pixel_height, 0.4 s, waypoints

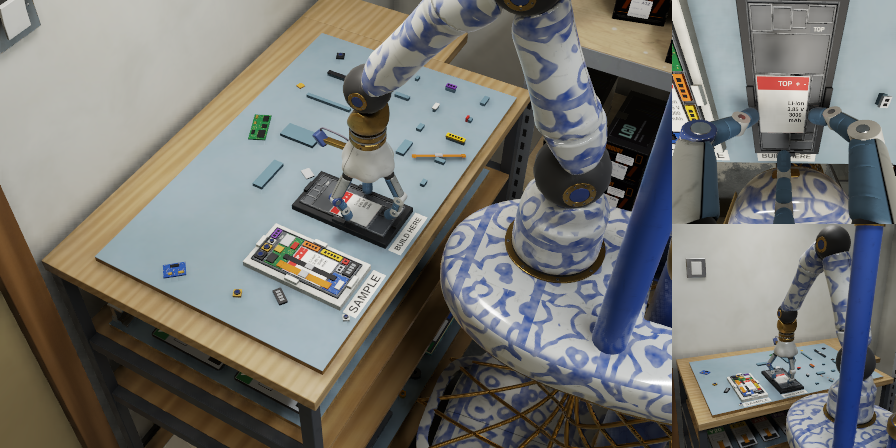R 20 1068 1019, 0 100 0, 87 0 50, 63, tips 0 -40 146, 35 19 146, -34 20 146. Base. Camera 1120, -2 74 67, 100 3 0

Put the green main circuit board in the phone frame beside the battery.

R367200059500500500501t500500500i500500500m500500500 B500500500
